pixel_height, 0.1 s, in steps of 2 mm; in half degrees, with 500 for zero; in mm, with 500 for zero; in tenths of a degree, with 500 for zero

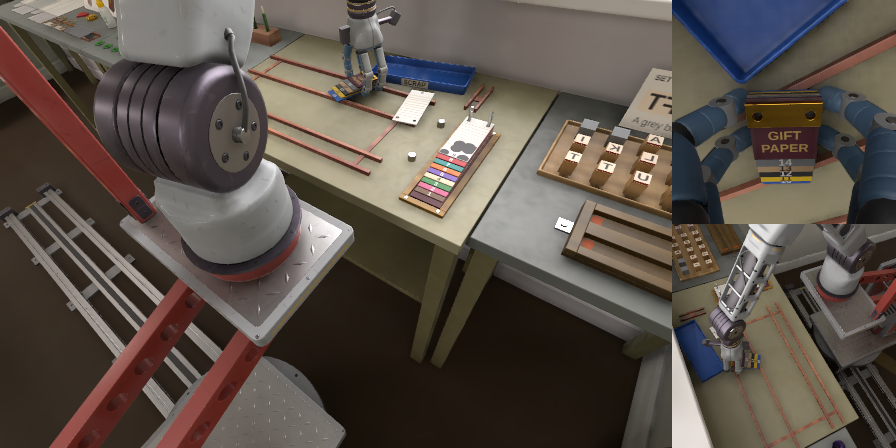R 22 424 765, -1 100 0, 43 0 -90, 52, tips 19 -34 146, 18 34 146, -18 34 146, -18 -33 146. Base. Camera 1225, -9 78 61, 99 11 0

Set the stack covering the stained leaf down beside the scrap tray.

R364081399500500500485t500502500i500497499m500497500r500503499 B500500500
